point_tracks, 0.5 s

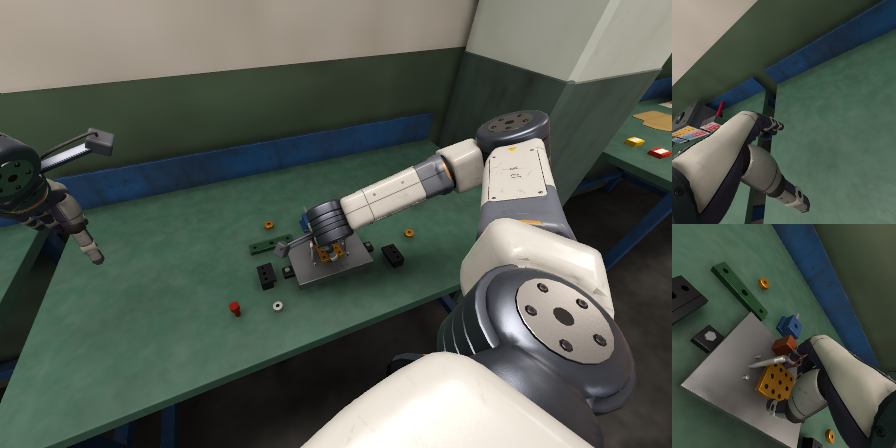R -20 62 711, 24 63 74, -39 -63 67, 32, tips 15 13 125, 15 77 125, 6 45 63, -10 43 56, -22 42 51. L -412 23 457, 0 73 68, 72 47 -51, 96, tips 15 12 123, 21 -106 124, 4 -106 125, -13 -107 122, -28 -104 102. Base. Head -46 43. Camera 581, 0 -73 -68
0: (313.7, 217.0, 0.622)
1: (331.3, 254.4, 0.693)
2: (323.6, 240.2, 0.728)
3: (0.015, 0.013, 0.125)
4: (0.015, 0.077, 0.125)
5: (0.006, 0.045, 0.063)
6: (-0.010, 0.043, 0.056)
7: (-0.022, 0.042, 0.051)
10: (30.4, 175.3, 0.375)
11: (95.0, 255.7, 0.427)
12: (76.4, 220.5, 0.486)
13: (0.015, 0.012, 0.123)
14: (0.021, -0.106, 0.124)
15: (0.004, -0.106, 0.125)
16: (-0.013, -0.107, 0.122)
17: (-0.028, -0.104, 0.102)
base: (0.000, 0.000, 0.000)
head: (-0.803, 0.752)

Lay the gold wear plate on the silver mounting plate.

0: (313.8, 220.4, 0.628)
1: (330.1, 255.0, 0.705)
2: (324.7, 245.0, 0.730)
3: (0.014, 0.030, 0.122)
4: (0.017, 0.061, 0.123)
10: (30.2, 175.3, 0.374)
11: (94.8, 255.8, 0.427)
12: (76.3, 220.5, 0.486)
head: (-0.803, 0.751)
